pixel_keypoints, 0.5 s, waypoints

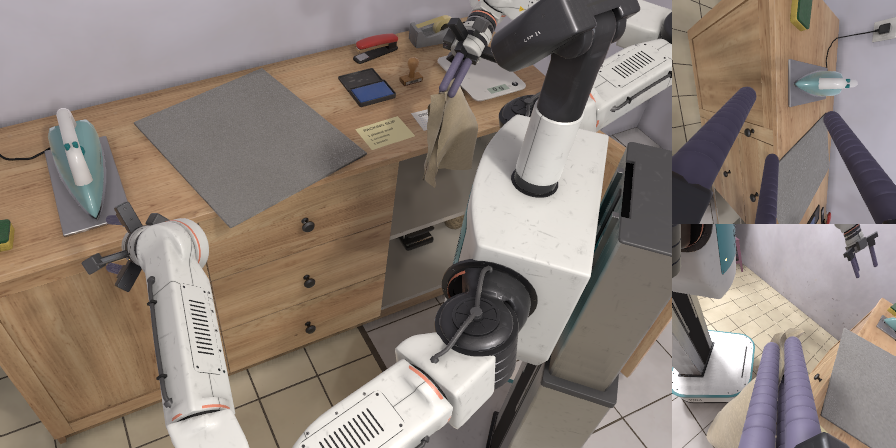R 230 -278 1325, -46 86 -22, -56 -48 -68, 9. L -378 35 1142, -56 -2 83, -41 -86 -30, 81. Camera 1855, 2 -67 -74

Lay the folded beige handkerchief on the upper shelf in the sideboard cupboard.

R637230501617304498612294502 L311532501276491500304563501
